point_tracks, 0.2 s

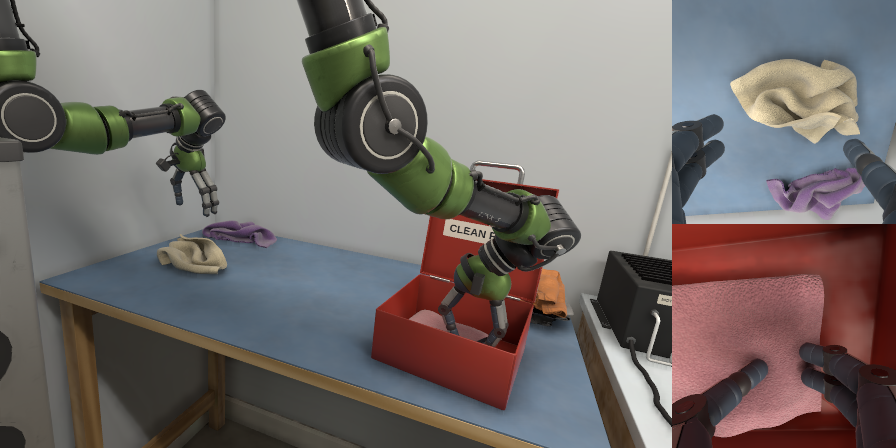R 231 201 712, -12 95 27, 85 24 -48, 26, tips 0 -22 146, 12 21 147, -12 21 146. L -350 -49 1004, -1 93 37, -82 -22 52, 100, tips 0 59 145, 12 -58 147, -12 -58 147. Base. Camera 397, 7 -97 -25
0: (482.0, 274.8, 0.679)
1: (453.8, 332.9, 0.723)
2: (480.2, 342.9, 0.701)
3: (0.000, -0.022, 0.146)
4: (0.012, 0.021, 0.147)
5: (-0.012, 0.021, 0.146)
10: (187.2, 155.1, 0.960)
11: (178.1, 198.7, 1.036)
12: (209.3, 208.0, 0.973)
13: (0.000, 0.059, 0.145)
14: (0.012, -0.058, 0.147)
15: (-0.012, -0.058, 0.147)
base: (0.000, 0.000, 0.000)

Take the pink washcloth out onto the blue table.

0: (489.0, 281.5, 0.676)
1: (456.1, 337.3, 0.722)
2: (482.3, 348.9, 0.700)
4: (0.012, 0.021, 0.146)
5: (-0.012, 0.021, 0.147)
10: (187.2, 155.1, 0.960)
11: (178.1, 198.7, 1.036)
12: (209.4, 208.0, 0.973)
